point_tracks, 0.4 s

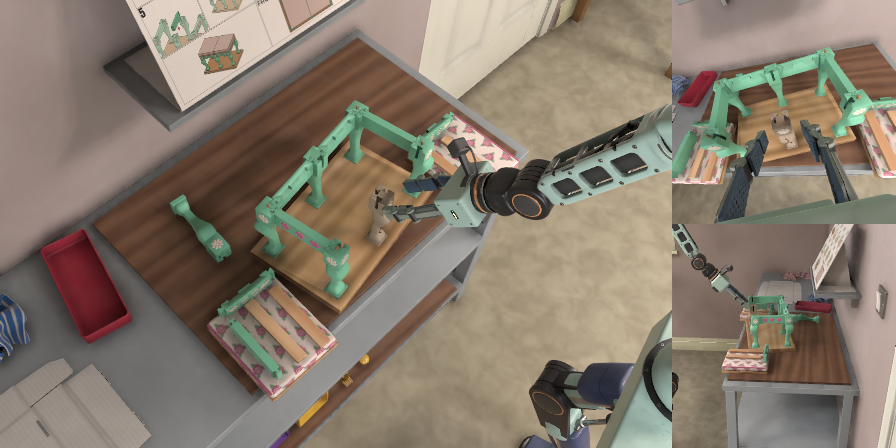R 122 -45 1179, -60 2 80, 57 -69 44, 58. Base. Camera 1966, 2 -52 -85
0: (453.4, 194.4, 1.083)
1: (391.7, 213.0, 1.162)
2: (414.9, 183.3, 1.196)
base: (0.000, 0.000, 0.000)

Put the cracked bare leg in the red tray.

0: (440.1, 196.8, 1.103)
1: (380.4, 214.2, 1.182)
2: (404.2, 185.3, 1.217)
